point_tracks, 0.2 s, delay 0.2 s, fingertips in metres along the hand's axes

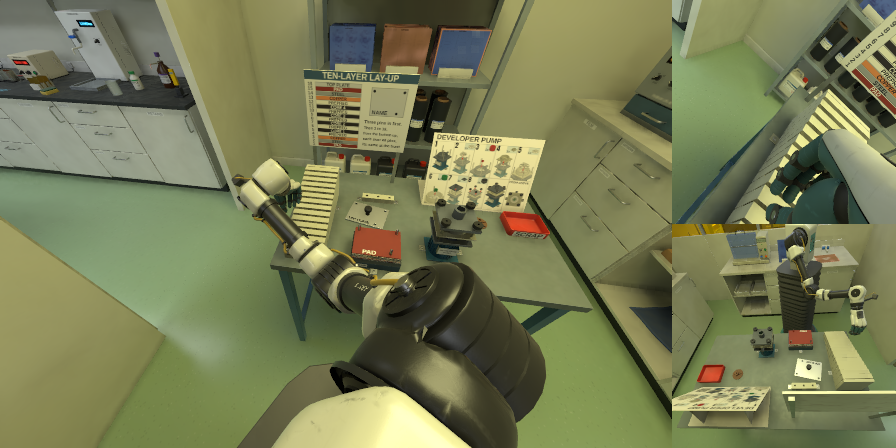R -171 -59 814, 0 69 72, 3 -72 69, 7, tips 15 36 125, 21 58 126, 4 58 125, -12 58 122, -28 61 110. Base. Head -52 46. Camera 706, 0 -70 -72
0: (278.7, 176.3, 0.728)
1: (284.0, 208.3, 0.805)
2: (285.4, 203.0, 0.824)
3 thumb: (0.015, 0.036, 0.125)
4 index: (0.021, 0.058, 0.126)
5 middle: (0.004, 0.058, 0.125)
6 ring: (-0.012, 0.058, 0.122)
7 little: (-0.028, 0.061, 0.110)
base: (0.000, 0.000, 0.000)
head: (-0.902, 0.799)

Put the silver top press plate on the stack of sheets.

0: (279.4, 176.1, 0.730)
1: (284.6, 208.2, 0.807)
2: (286.0, 202.8, 0.826)
3 thumb: (0.015, 0.035, 0.125)
5 middle: (0.004, 0.057, 0.125)
base: (0.010, -0.037, -0.151)
